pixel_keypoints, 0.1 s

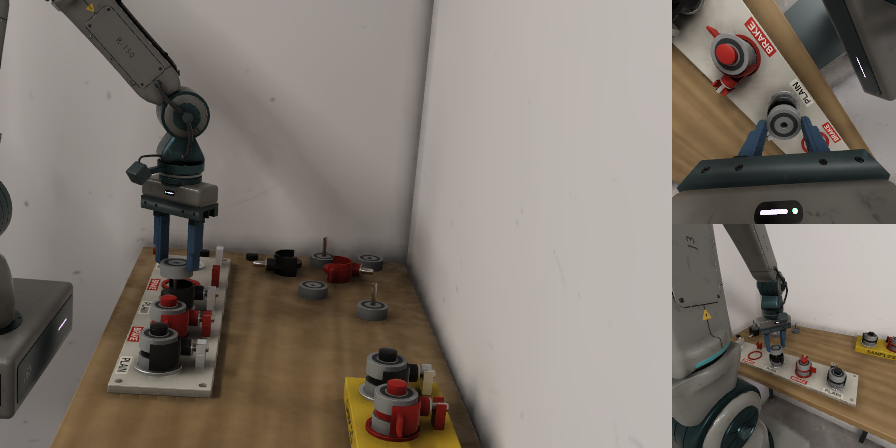R -241 52 1551, -7 96 25, -86 -19 47, 49. Camera 543, 8 -97 -24

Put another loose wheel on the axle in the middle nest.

R345450503358571503325558502
